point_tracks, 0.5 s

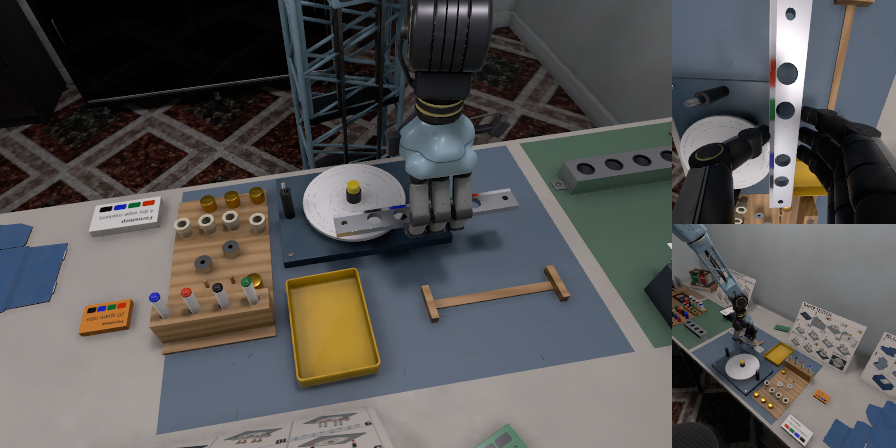R 141 -24 681, 6 67 74, 14 72 -68, 32, tips 0 -29 175, 30 27 177, 0 27 178, -30 27 178. Base. Camera 620, -6 -64 -77
0: (432.6, 146.3, 0.593)
1: (420.3, 196.3, 0.699)
2: (429.7, 219.7, 0.663)
3: (0.000, -0.029, 0.175)
4: (0.030, 0.027, 0.177)
5: (0.000, 0.027, 0.178)
6: (-0.030, 0.027, 0.178)
base: (0.000, 0.000, 0.000)

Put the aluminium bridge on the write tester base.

0: (367.9, 97.6, 0.622)
1: (366.0, 154.9, 0.724)
2: (370.5, 169.5, 0.699)
3: (0.000, -0.011, 0.169)
4: (0.030, 0.017, 0.175)
5: (0.000, 0.017, 0.175)
6: (-0.030, 0.018, 0.175)
